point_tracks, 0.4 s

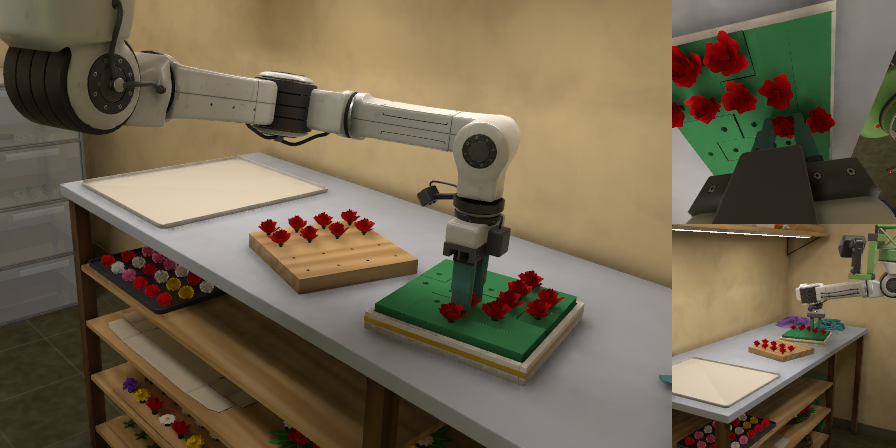R 191 106 994, -5 94 34, -58 25 -78, 28. Base. Camera 484, 4 -94 -33
0: (475.8, 217.9, 0.954)
1: (473.1, 290.3, 1.013)
2: (458.8, 301.3, 0.975)
base: (0.000, 0.000, 0.000)

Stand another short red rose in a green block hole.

0: (475.8, 217.6, 0.954)
1: (474.7, 288.9, 1.017)
2: (457.3, 302.3, 0.971)
